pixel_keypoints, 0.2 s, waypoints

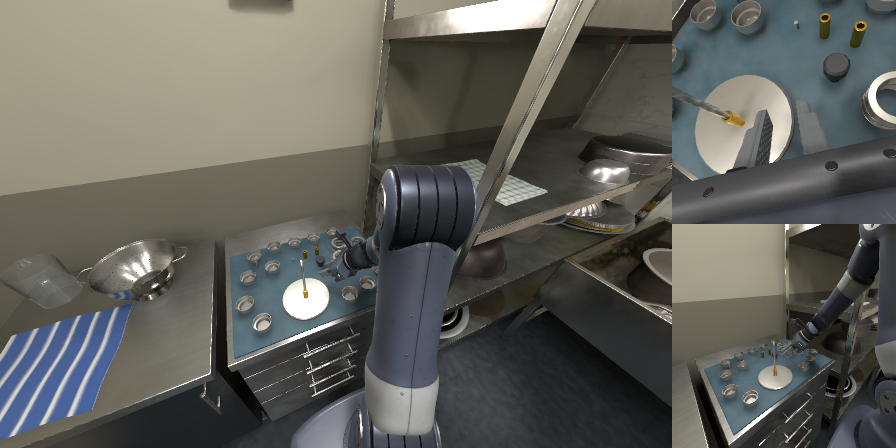R -34 151 745, -63 36 69, 47 -53 71, 27. Base. Camera 671, 0 -79 -61

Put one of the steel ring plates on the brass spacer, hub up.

R520536537492557536501542541 B500500500
